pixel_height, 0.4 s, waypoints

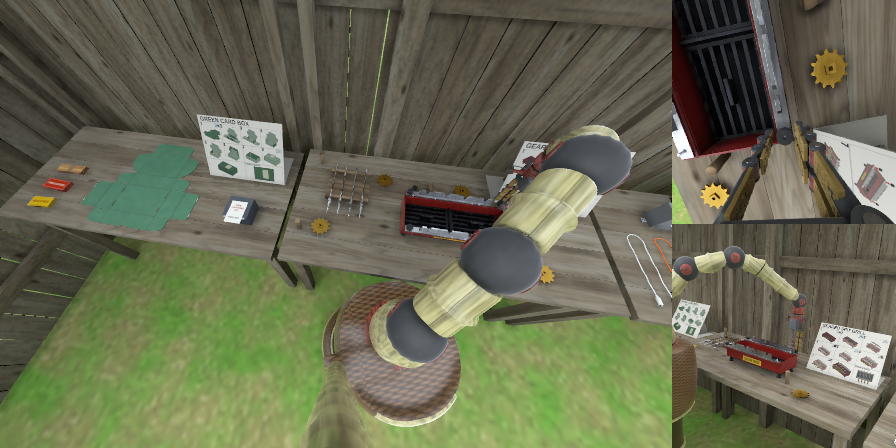R 698 790 524, 0 100 0, 31 0 95, 33. Base. Camera 923, 0 88 47, 100 0 0

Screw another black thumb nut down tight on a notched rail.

R502200134500412500500 B500500500
